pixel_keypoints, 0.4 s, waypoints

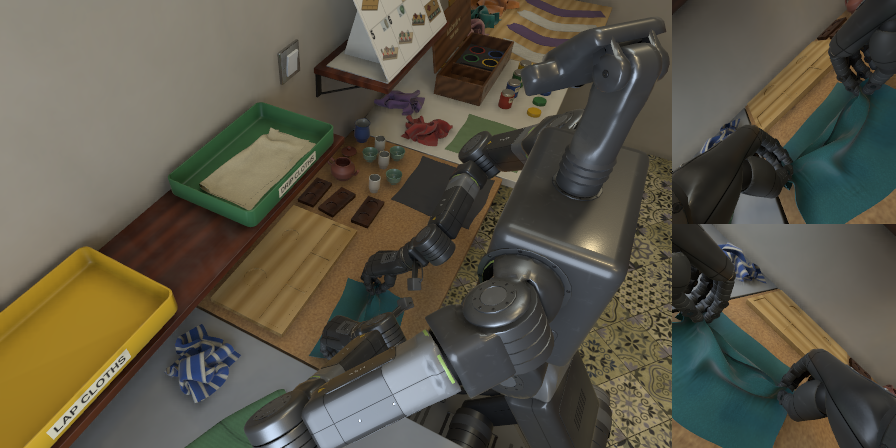R 104 167 1230, -3 70 71, -95 -25 20, 0, tips 13 47 121, 18 59 126, 4 58 124, -12 52 122, -27 54 109. L 19 279 1121, -1 66 75, 76 49 -43, 0, tips 18 -47 121, 21 -59 126, 4 -51 123, -13 -50 122, -28 -52 109. Base. Camera 1047, 0 -70 -72

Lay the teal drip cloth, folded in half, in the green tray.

R546539482544589483537586483t507526486i502479492m501492496r500500500l500500500 L508628481510675483503667483t502475485i498523490m501506497r500500500l500500500
